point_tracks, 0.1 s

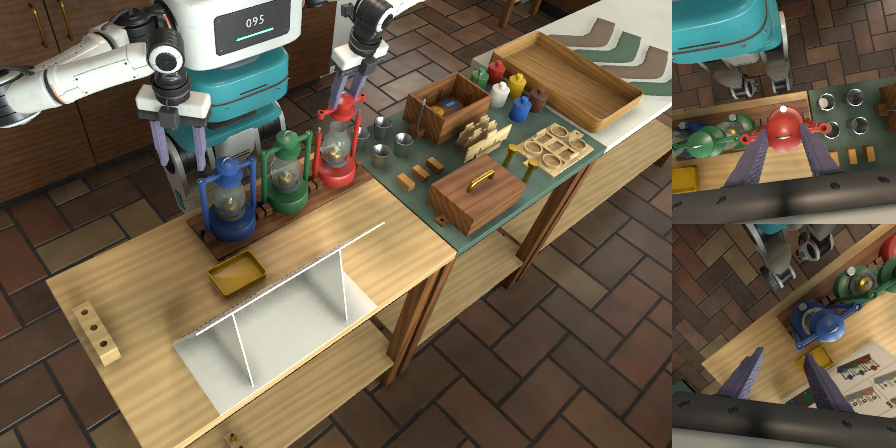R -320 -132 1134, -10 65 76, 99 14 1, 66. L 18 -307 1326, -24 48 84, 78 -43 46, 51. Base. Camera 1059, 10 -64 -76
0: (174.9, 113.8, 1.043)
1: (161.6, 156.7, 1.134)
2: (202.4, 162.5, 1.135)
10: (355.5, 61.2, 1.225)
11: (353.4, 92.8, 1.342)
12: (331.0, 102.0, 1.309)
base: (0.000, 0.000, 0.000)

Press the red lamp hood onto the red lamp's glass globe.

0: (174.9, 114.0, 1.043)
1: (161.5, 156.9, 1.133)
2: (202.4, 162.7, 1.134)
10: (354.3, 68.3, 1.237)
11: (351.4, 99.3, 1.353)
12: (331.1, 107.8, 1.323)
